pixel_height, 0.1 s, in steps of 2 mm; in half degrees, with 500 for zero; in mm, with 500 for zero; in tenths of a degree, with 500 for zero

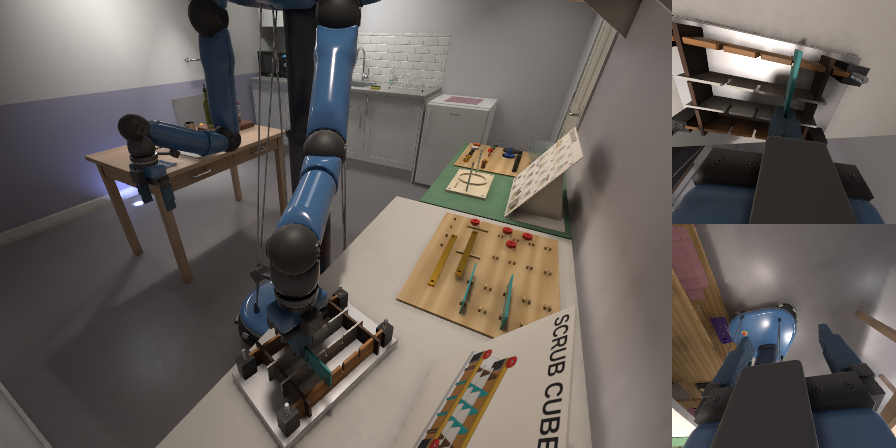R -539 448 840, 0 100 0, -90 0 44, 94. L -60 493 366, 0 100 0, -72 0 -69, 3. Base. Camera 1400, 1 53 85, 100 -1 0

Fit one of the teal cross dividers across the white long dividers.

R158201476 L300347451500500500497 B500500500
